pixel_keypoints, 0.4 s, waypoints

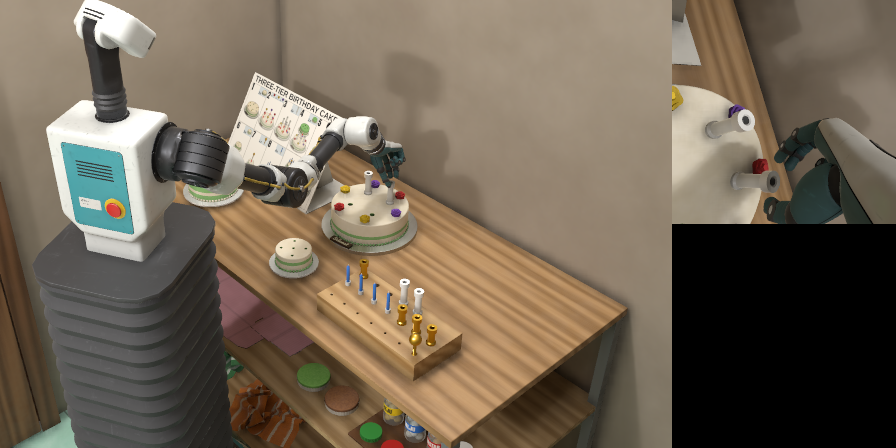R 152 -128 2440, 33 85 42, 31 -52 80, 37, tips 14 21 124, 24 73 125, 7 73 126, -10 40 65, -22 40 58. Base. Camera 1443, 0 -82 -57

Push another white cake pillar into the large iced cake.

R548380471554448470565431471t500499500i500500500m500500500r500500501l500500500 B499500500
